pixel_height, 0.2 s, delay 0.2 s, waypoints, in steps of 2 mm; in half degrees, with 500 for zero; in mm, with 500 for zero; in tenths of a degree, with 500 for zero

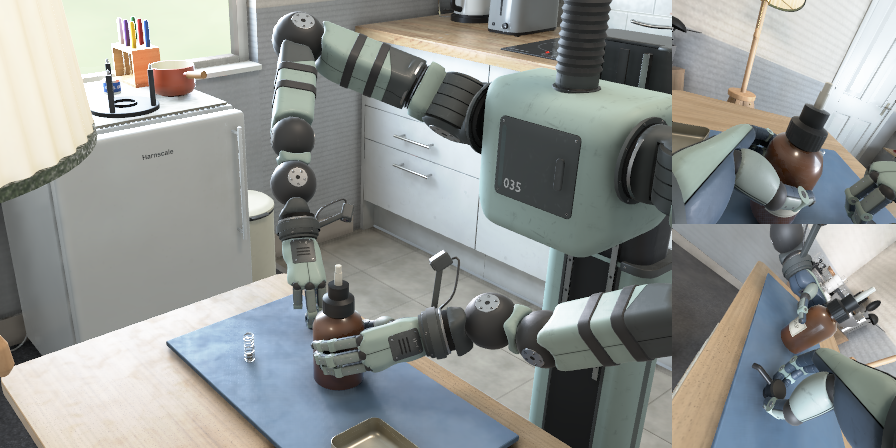R -34 585 987, 1 100 -1, 17 -1 -99, 20, tips 13 23 104, 20 56 105, 6 55 105, -9 36 46. L 4 544 861, -70 35 63, 67 0 74, 60, tips 13 -4 105, 17 -77 105, 4 -77 105, -11 -77 102. Base. Camera 1417, 0 40 91, 100 0 0

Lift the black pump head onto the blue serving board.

R313316414500499500485t500508498i500496499m500496498r500500500 L338336437499500500486t501468495i500517500m500510499r500506500 B500500500
